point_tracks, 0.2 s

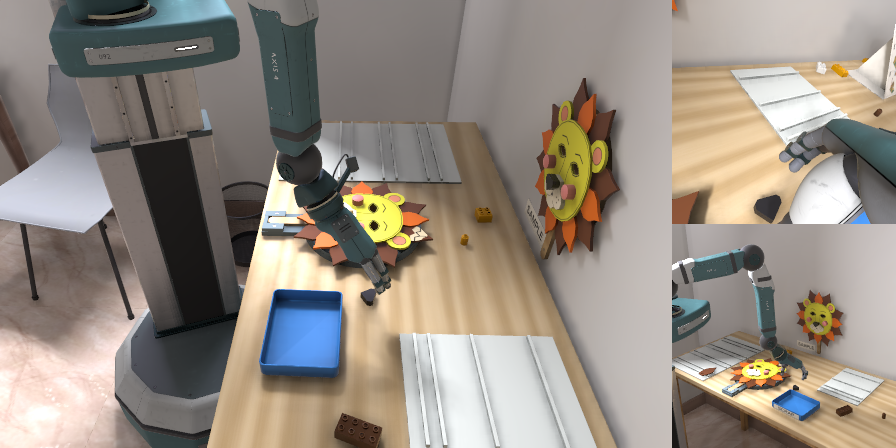R 58 79 895, 24 57 78, 49 62 -61, 83, tips 15 -2 125, 23 97 126, 6 95 126. Base. Camera 695, 0 -78 -62
0: (352.7, 229.2, 0.801)
1: (352.3, 247.5, 0.927)
2: (382.0, 285.2, 0.864)
3: (0.015, -0.002, 0.125)
4: (0.023, 0.097, 0.126)
5: (0.006, 0.095, 0.126)
base: (0.000, 0.000, 0.000)

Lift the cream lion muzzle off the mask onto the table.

0: (356.4, 212.0, 0.828)
1: (349.8, 235.9, 0.949)
2: (382.6, 265.9, 0.895)
3: (0.015, 0.002, 0.125)
4: (0.023, 0.093, 0.126)
5: (0.006, 0.092, 0.126)
